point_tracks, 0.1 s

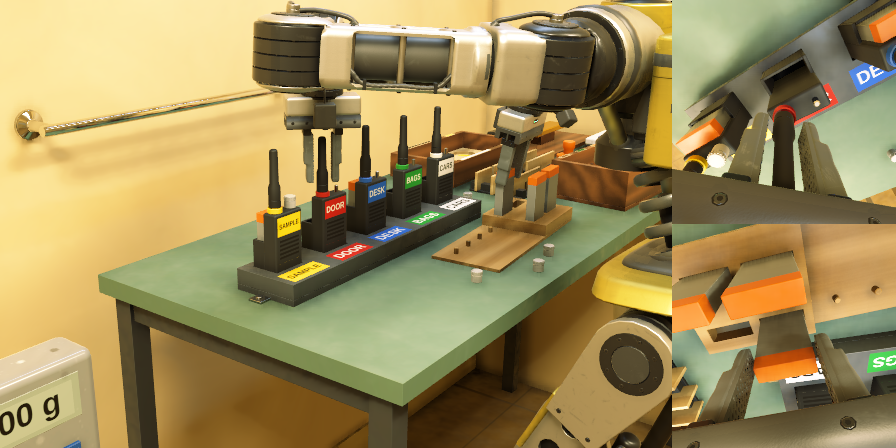R 310 -89 1515, -15 91 40, -55 26 -79, 52. L -21 -77 1288, 0 95 30, 99 -4 13, 27. Base. Camera 1276, 0 -95 -31
0: (523.9, 109.0, 1.467)
1: (515.8, 169.0, 1.543)
2: (500.0, 177.5, 1.486)
10: (320.9, 93.9, 1.252)
11: (336.8, 172.1, 1.291)
12: (306.0, 173.1, 1.285)
base: (0.000, 0.000, 0.000)

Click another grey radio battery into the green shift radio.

0: (523.9, 109.2, 1.467)
1: (511.4, 171.4, 1.528)
2: (504.4, 175.2, 1.502)
10: (320.8, 80.2, 1.246)
11: (336.8, 159.2, 1.285)
12: (305.7, 160.2, 1.279)
